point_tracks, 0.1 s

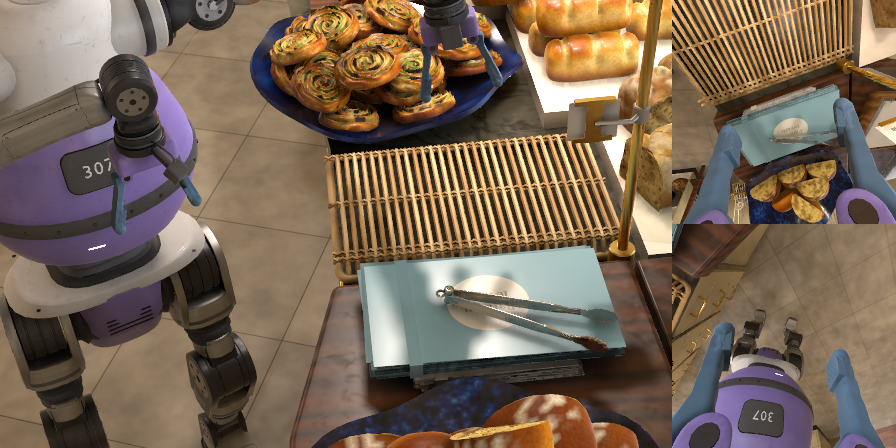R -257 -21 1598, 7 75 66, -88 35 -31, 100. L 200 -221 1790, 24 81 53, 97 -20 -12, 100. Camera 1324, -7 -75 -66
0: (139.7, 141.4, 1.520)
1: (193.8, 194.1, 1.617)
2: (115.3, 223.2, 1.580)
10: (446.0, 16.0, 1.726)
11: (497.0, 76.3, 1.782)
12: (423.0, 92.7, 1.797)

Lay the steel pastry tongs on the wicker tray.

0: (140.0, 141.6, 1.519)
1: (194.0, 194.3, 1.617)
2: (115.5, 223.4, 1.580)
10: (463.4, 39.0, 1.753)
11: (518.1, 98.5, 1.794)
12: (446.0, 110.8, 1.836)
